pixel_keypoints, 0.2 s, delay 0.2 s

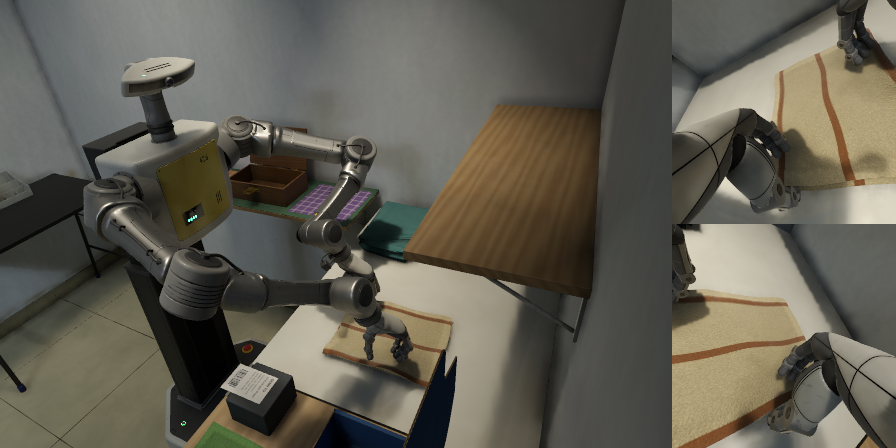R 117 323 1096, -9 88 47, 96 -4 26, 50, tips 13 18 134, 25 84 135, 7 84 135, -12 84 131. L 60 218 1283, -10 85 52, -100 -9 -4, 50, tips 13 -18 134, 25 -84 135, 6 -84 135, -11 -85 131. Base. Camera 904, -10 -85 -52

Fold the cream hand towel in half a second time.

R525627523507677535531680520t500500500i500500500m500500500r501500500 L525557507507599518532608504t500500500i500500500m500500500r500500500 B500500500
